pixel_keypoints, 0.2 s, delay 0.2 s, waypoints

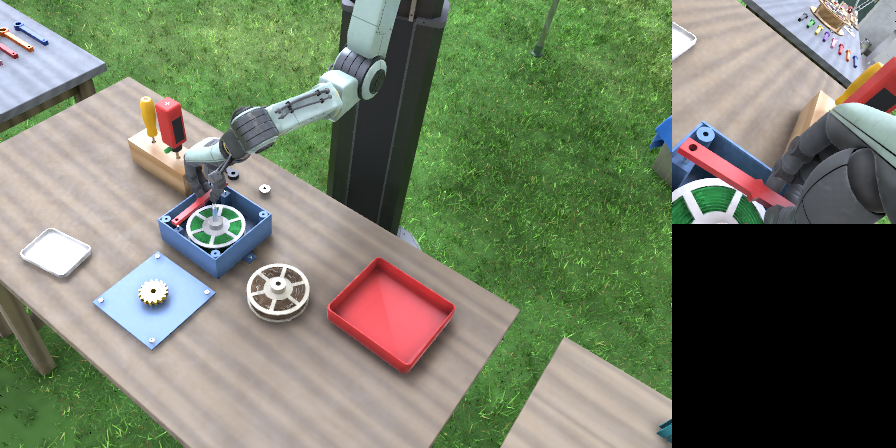R -278 -69 1295, -8 67 74, -79 -49 36, 8, tips 19 42 148, 31 69 150, 8 70 149, -13 49 71. Camera 1021, 7 -67 -74

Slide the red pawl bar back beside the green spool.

R370395505379460505371454503t502520493i498490496m499490496r500503497
